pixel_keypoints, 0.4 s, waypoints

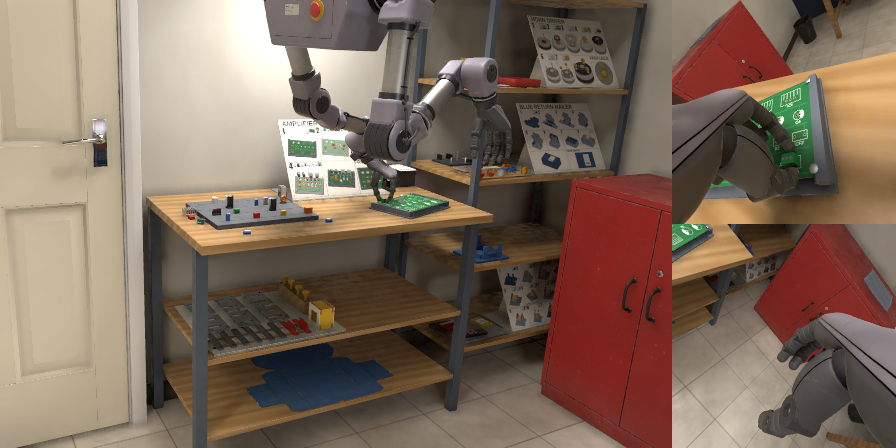R 386 -180 1749, -17 98 9, 68 5 73, 60, tips 15 9 125, 24 84 126, 5 84 125, -14 85 122, -36 84 110. L 164 -88 2279, -3 96 27, -95 -11 28, 7, tips 13 -31 123, 22 -63 125, 5 -45 63, -12 -42 56, -28 -40 51. Base. Camera 564, 6 -96 -27

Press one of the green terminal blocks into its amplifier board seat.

R653329500635394499653400502t500500500i500500500m500499500r500501500l500500500 L548407499542457500551459499t502502501i500500500m500501511r500502510l501503508 B500500500
